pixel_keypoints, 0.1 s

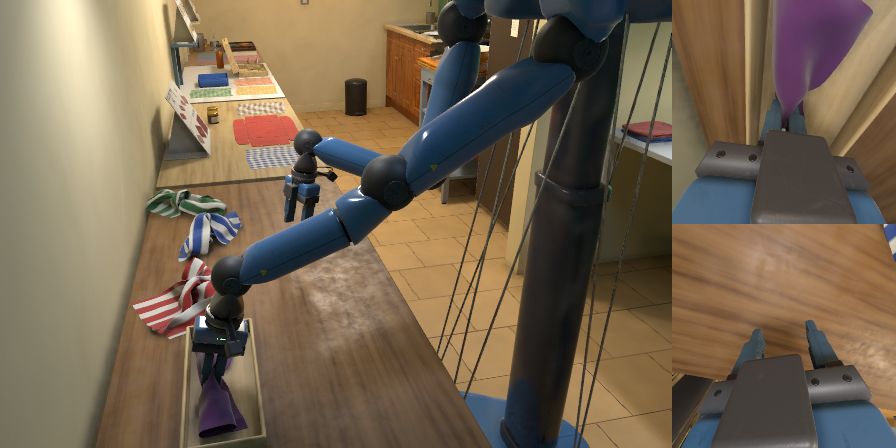R -106 -4 1525, -16 91 39, -65 -39 65, 60. L -238 293 1068, -25 90 36, 95 15 28, 12. Base. Camera 1540, -2 -91 -42

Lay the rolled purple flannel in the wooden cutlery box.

R466435500 L386650501388729503361727498 B500500500
